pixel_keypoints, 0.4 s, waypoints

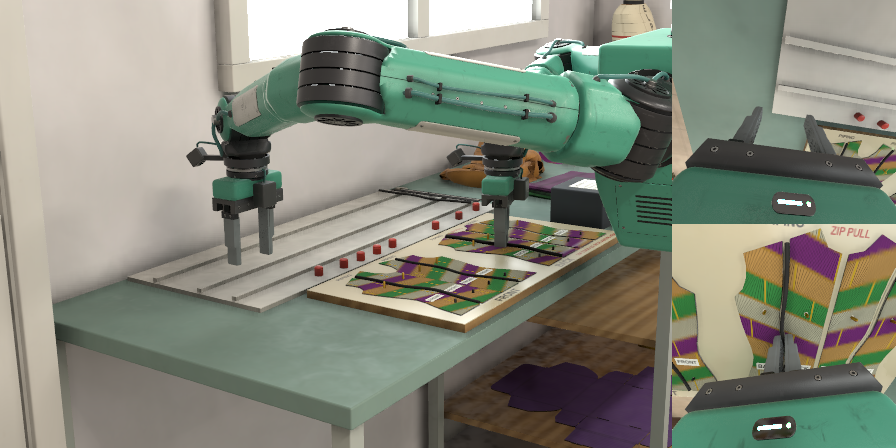R 297 27 1854, 3 97 25, 38 -24 89, 4. L -132 43 1600, 2 97 25, 61 -21 77, 62. Base. Camera 532, -2 -97 -25

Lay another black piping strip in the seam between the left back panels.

R664424500660526497666518504 L411426500 B500500500
